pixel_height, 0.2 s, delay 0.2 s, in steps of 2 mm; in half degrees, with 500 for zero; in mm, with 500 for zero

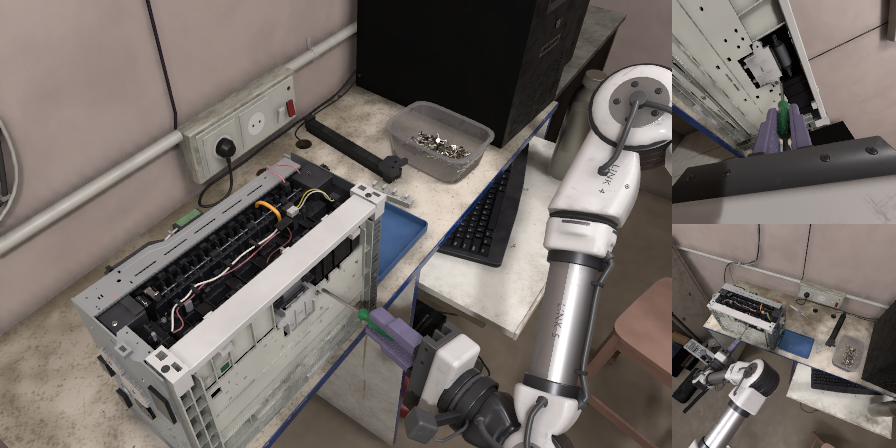R 47 569 404, -66 3 75, 14 -98 16, 15. Camera 1521, -1 70 71, 100 1 0

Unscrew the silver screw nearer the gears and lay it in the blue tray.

R381327476418500570485
